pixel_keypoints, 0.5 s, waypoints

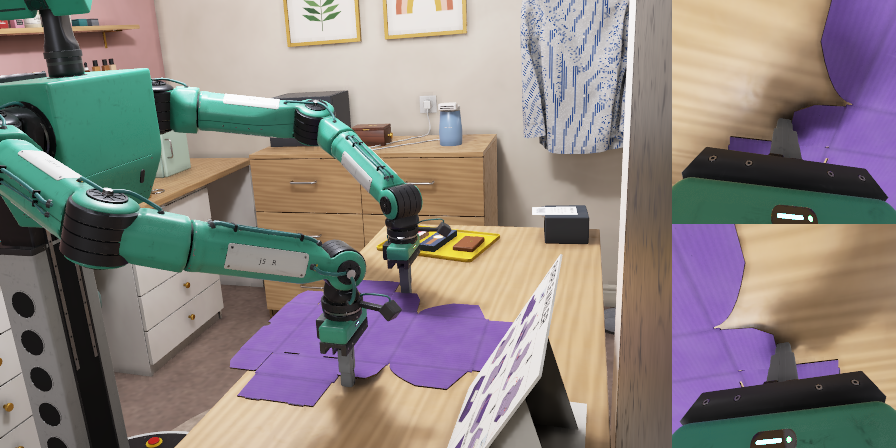R 21 266 1122, 7 96 28, -35 29 -89, 0. L 159 151 1468, 9 96 28, -35 29 -89, 0. Base. Camera 586, -8 -96 -28

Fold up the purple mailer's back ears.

R513569529520660528516667528 L558498456560581454563574459 B500500500
